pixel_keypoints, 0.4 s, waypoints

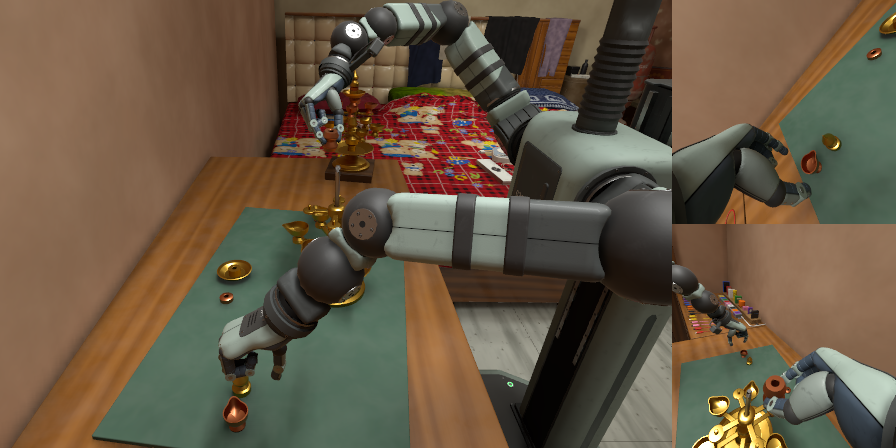R -13 -152 733, 25 97 0, -89 22 -41, 8, tips 12 24 104, 13 50 105, 6 38 53, -8 36 47. L -106 190 537, -2 86 51, 100 2 1, 29, tips 13 -11 105, 12 -68 106, 5 -37 62, -8 -34 55. Base. Camera 547, 2 -87 -50

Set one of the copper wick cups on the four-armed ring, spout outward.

R476272489497371486487373491t501512497i502488496m500500500r500500500 L407629503436734502394733502t500500500i500501500m501500499r500500500 B500500500
